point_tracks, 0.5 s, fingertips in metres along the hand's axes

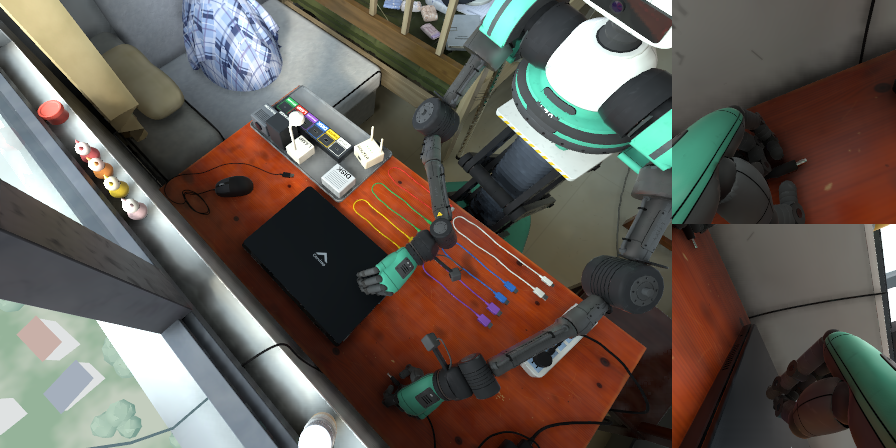R 79 155 830, -65 32 69, -47 55 -69, 0, tips 12 43 122, 23 50 125, 3 51 126, -13 51 122, -28 53 109. L 140 369 795, -23 14 96, 71 -65 26, 13, tips 17 -27 106, 17 -67 108, 7 -43 74, -9 -40 66, -21 -40 59. Base. Camera 878, -3 -41 -91
0: (405.6, 275.3, 0.747)
1: (368.7, 283.1, 0.837)
2: (365.4, 288.7, 0.823)
3 thumb: (0.012, 0.043, 0.122)
4 index: (0.023, 0.050, 0.125)
5 middle: (0.003, 0.051, 0.126)
6 ring: (-0.013, 0.051, 0.122)
7 little: (-0.028, 0.053, 0.109)
10: (418.2, 398.2, 0.680)
11: (399.0, 374.4, 0.800)
12: (389.7, 385.3, 0.791)
13 thumb: (0.017, -0.027, 0.106)
14 index: (0.017, -0.067, 0.108)
15 middle: (0.007, -0.043, 0.074)
16 ring: (-0.009, -0.040, 0.066)
17 little: (-0.021, -0.040, 0.059)
base: (0.000, 0.000, 0.000)

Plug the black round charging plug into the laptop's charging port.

3 thumb: (0.012, 0.042, 0.121)
4 index: (0.023, 0.050, 0.126)
5 middle: (0.003, 0.050, 0.125)
7 little: (-0.028, 0.054, 0.109)
10: (418.5, 398.0, 0.682)
11: (399.2, 374.4, 0.802)
12: (390.0, 385.2, 0.793)
14 index: (0.017, -0.066, 0.108)
16 ring: (-0.009, -0.040, 0.065)
